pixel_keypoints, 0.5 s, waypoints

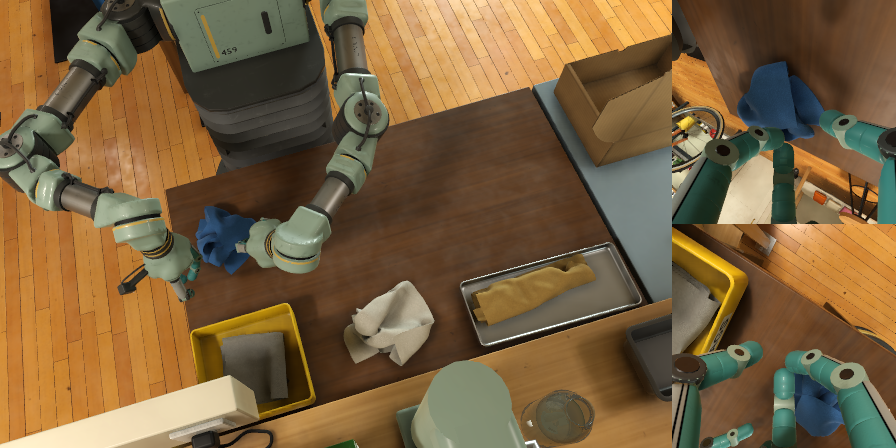R -295 109 1107, 10 49 87, -29 -82 49, 16, tips 0 -28 147, 8 5 147, -9 5 147. L -172 36 1158, -45 -1 89, 62 72 32, 23, tips 0 41 147, 8 -4 147, -7 -5 147. Base. Camera 1953, -7 -41 -91

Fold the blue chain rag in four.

R327544499350595500349575498t500500500i500500500m500500500 L421544552407541545395524544t500500500i500500500m501500500 B500500500
